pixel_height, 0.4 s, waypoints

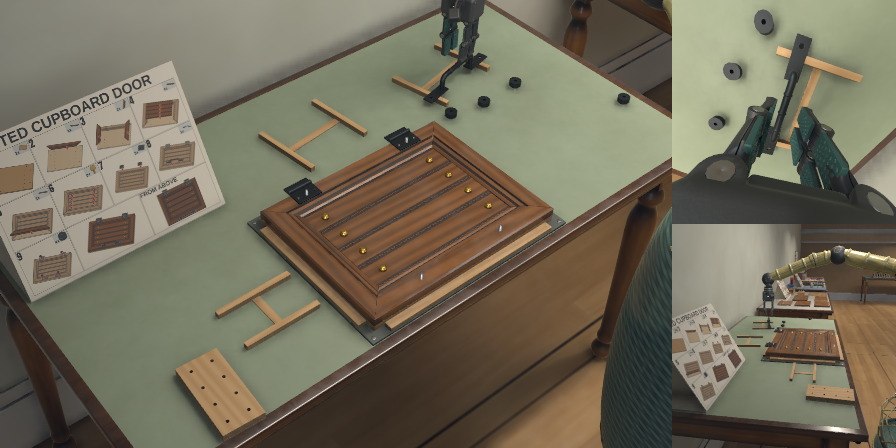R 281 1270 1842, 0 100 0, -79 0 62, 30. Base. Camera 1361, 1 70 71, 100 -1 0

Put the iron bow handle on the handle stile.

R457061051501501500500
